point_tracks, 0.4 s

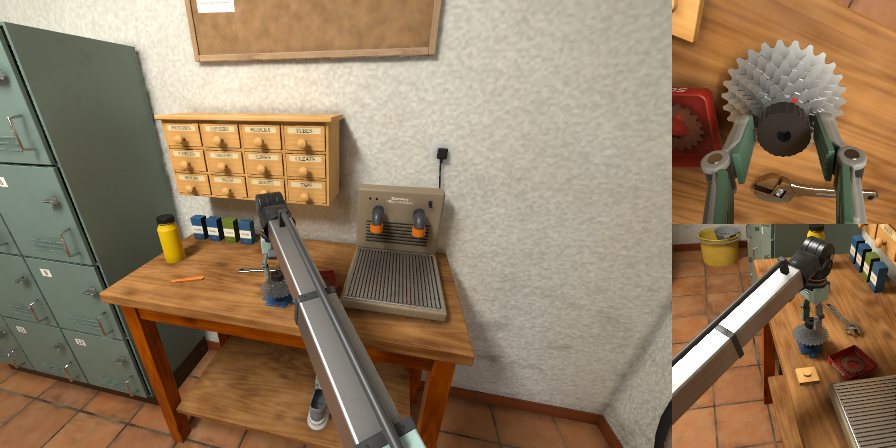R -185 154 885, 0 91 41, -98 9 -19, 46. Base. Camera 606, 0 -91 -41
0: (272.6, 238.0, 0.836)
1: (286.7, 270.8, 0.891)
2: (265.4, 273.4, 0.878)
base: (0.000, 0.000, 0.000)

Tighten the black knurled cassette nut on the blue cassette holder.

0: (272.6, 238.0, 0.836)
1: (280.3, 271.6, 0.887)
2: (271.9, 272.6, 0.882)
